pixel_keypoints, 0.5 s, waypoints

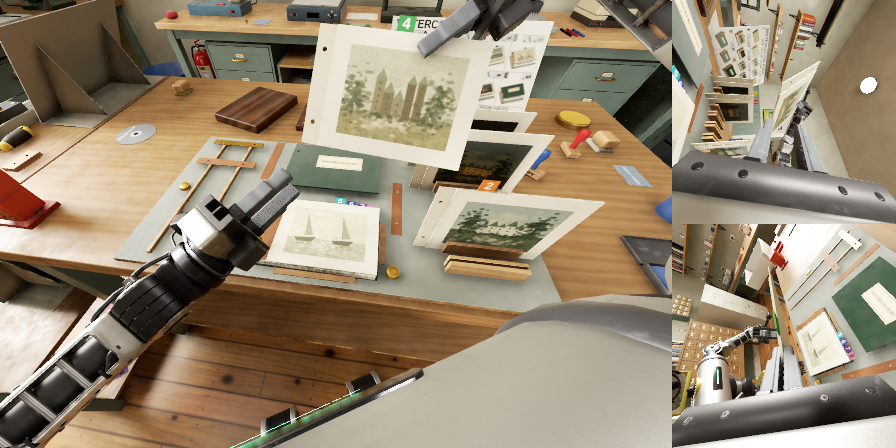R 124 -238 324, -82 53 23, 16 -16 97, 3. L -69 -50 327, 68 -70 21, -10 -38 -92, 30. Base. Head -20 52. Camera 434, 0 -62 -79

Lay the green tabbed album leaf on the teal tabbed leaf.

R628210685559263615557278596 L380538499 B500500500
